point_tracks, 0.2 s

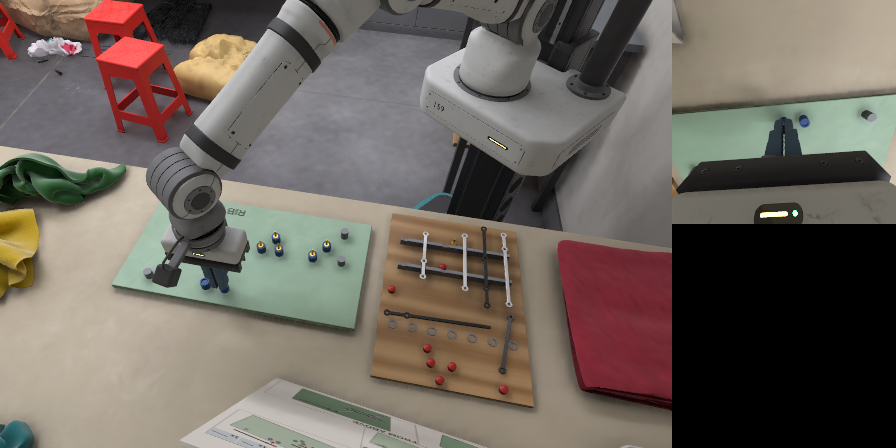R -190 91 696, -2 63 78, -98 -16 10, 2. Base. Camera 650, 2 -63 -77
0: (202.0, 234.0, 0.603)
1: (224.6, 280.4, 0.695)
2: (211.5, 278.0, 0.697)
base: (0.000, 0.000, 0.000)

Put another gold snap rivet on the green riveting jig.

0: (203.1, 236.9, 0.608)
1: (224.6, 282.4, 0.700)
2: (212.9, 280.3, 0.702)
